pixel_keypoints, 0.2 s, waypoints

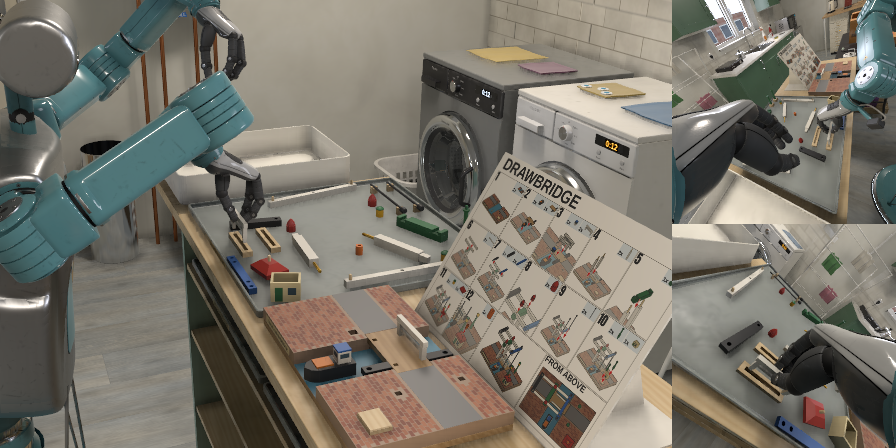R -183 -18 1566, -2 92 39, 93 -13 35, 3, tips 15 38 124, 21 55 126, 4 56 125. L -238 -299 1659, -15 99 5, -92 -16 36, 20, tips 15 -30 125, 21 -64 125, 4 -65 126. Base. Camera 673, 1 -92 -39

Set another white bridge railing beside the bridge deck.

R403381489401474490410472488t502518494i499487495m499495498 L390187500373275499389277501t500500500i500500500 B500500500
